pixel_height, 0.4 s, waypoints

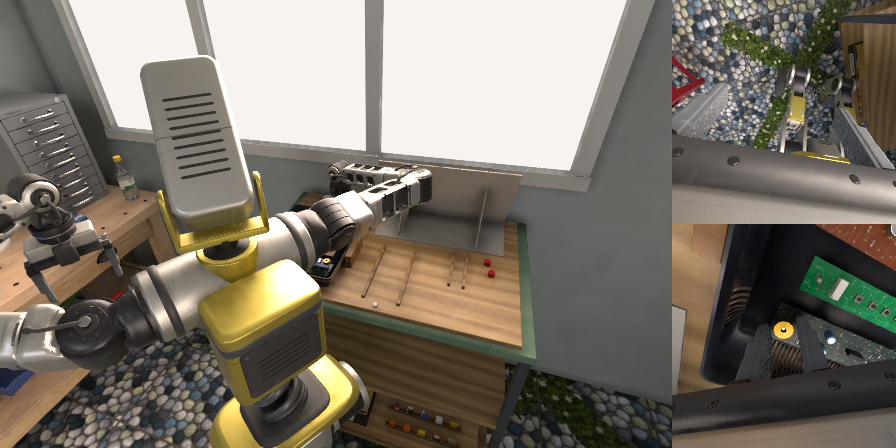R -16 713 1047, 0 100 0, -96 0 -28, 27. L -540 490 556, 0 100 0, 80 0 61, 110. Base. Camera 768, -3 56 83, 100 5 0

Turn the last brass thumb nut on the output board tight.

R341225055500482500486 L085281279500500500500 B500500500
